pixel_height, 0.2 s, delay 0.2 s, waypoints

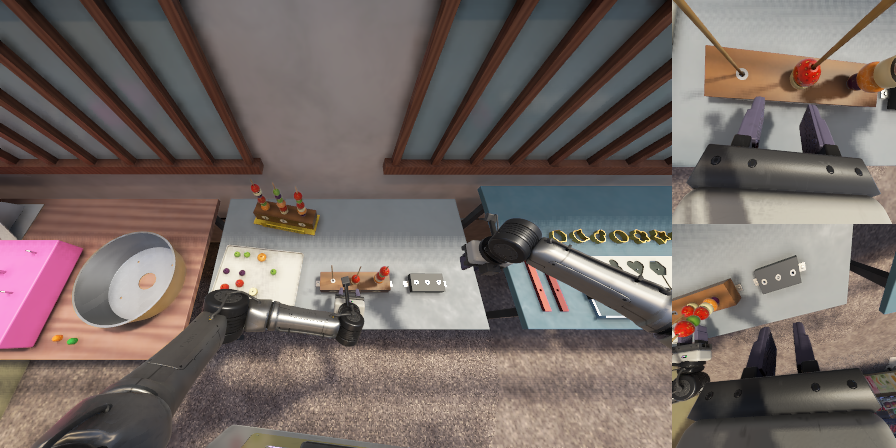R 381 622 177, 0 100 0, 99 0 -10, 24. L 47 832 121, 6 78 62, 100 0 -9, 45. Base. Head 6 64. Camera 940, 0 90 43, 100 0 0

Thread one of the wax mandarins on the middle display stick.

R469262318501501500500 L322294104500500500502 B500500500 E500500
